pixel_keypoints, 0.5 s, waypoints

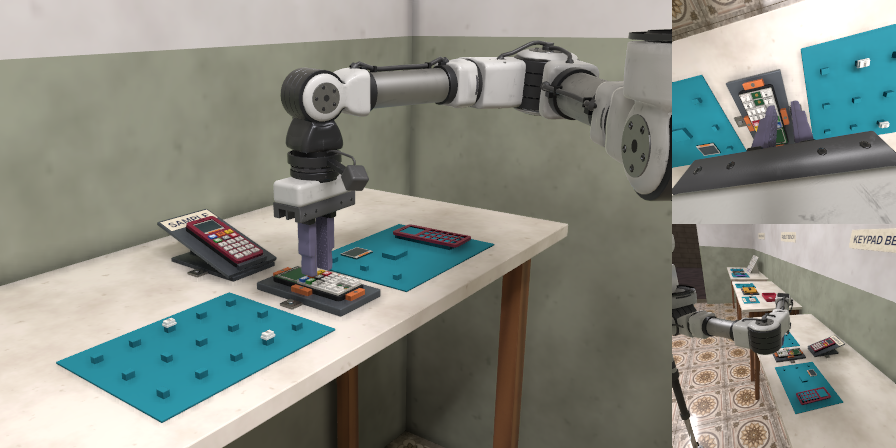R -26 53 941, 1 96 29, -64 23 -73, 20. Base. Camera 386, -1 -96 -29

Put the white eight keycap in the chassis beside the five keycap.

R434469400
